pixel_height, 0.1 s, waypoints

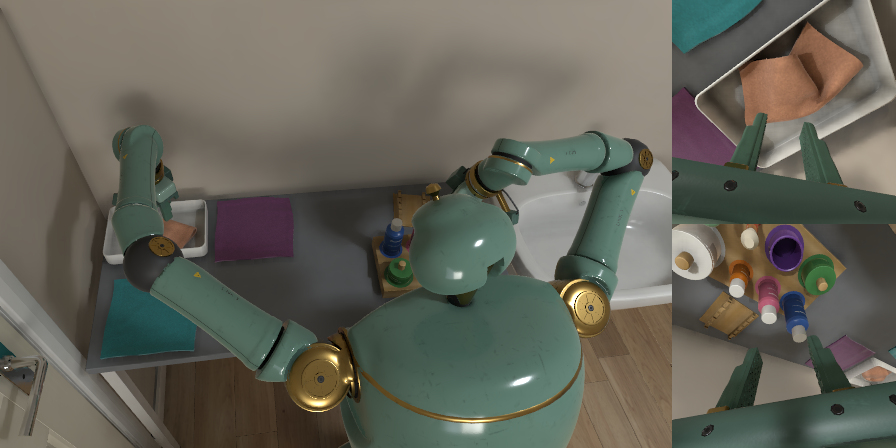R 266 775 656, -34 91 23, -56 0 -83, 48. L -350 894 722, -2 100 5, -79 -5 61, 35. Base. Camera 996, 5 79 62, 100 -6 0

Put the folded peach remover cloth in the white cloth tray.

R441208221500499501500 L168219082500487504500 B500500500
